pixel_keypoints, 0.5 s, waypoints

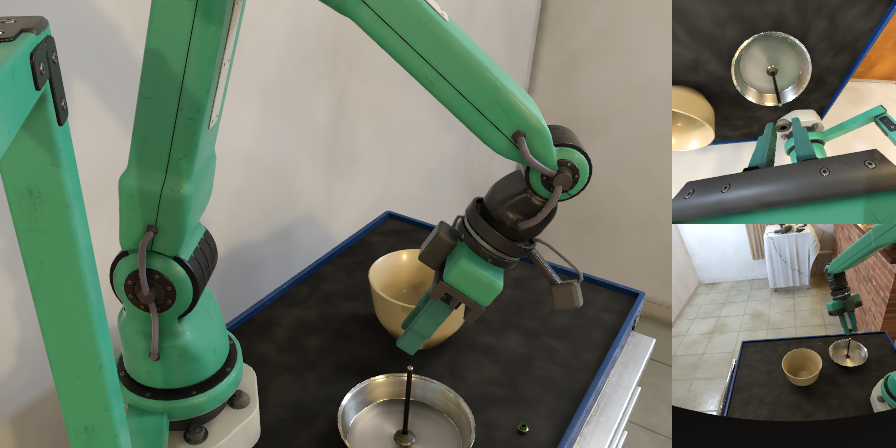R 78 109 664, -50 74 46, -24 39 -89, 22. Camera 573, 1 -88 -48

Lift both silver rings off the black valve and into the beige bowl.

R622422676593551648603573667
